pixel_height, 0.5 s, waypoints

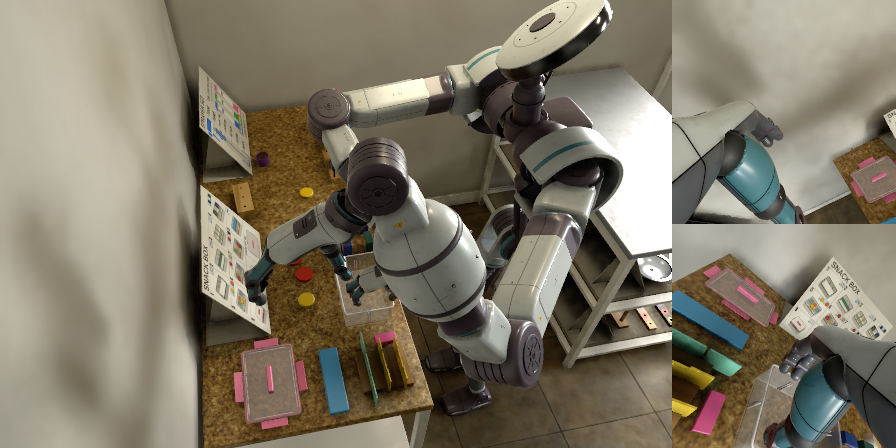R 76 1256 885, 0 98 17, -100 0 -3, 77, tips 21 9 153, 33 106 154, 9 107 154. L -74 701 529, 1 100 0, 98 0 21, 119, tips 21 14 152, 30 -130 154, 6 -130 154. Base. Camera 1398, -2 73 68, 100 3 0

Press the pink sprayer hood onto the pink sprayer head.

R385326074500487500501t500500500i500500500m500500500 L302279698500500501500 B500500500
